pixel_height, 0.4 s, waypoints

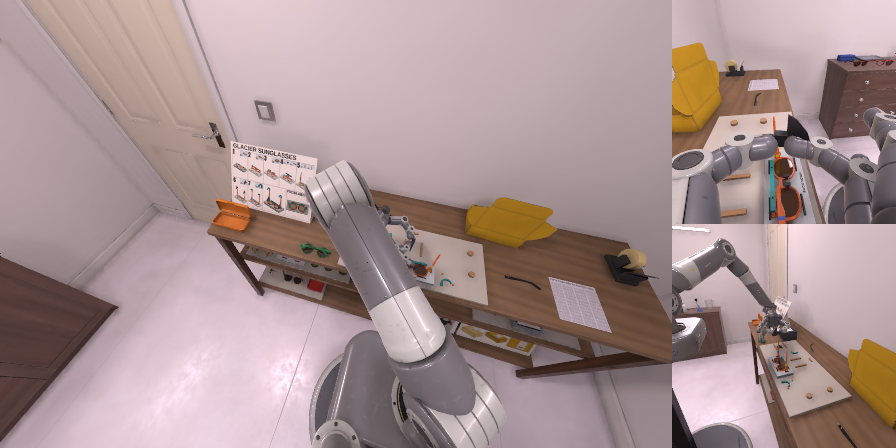R 260 670 433, 89 24 -38, -40 6 -91, 6, tips 0 -19 158, 30 95 176, 0 10 160, -30 95 177. Base. Camera 868, 0 80 61, 100 0 0

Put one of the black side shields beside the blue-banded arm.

R400241174491500498494t500509495m500486492r500501500 B500500500
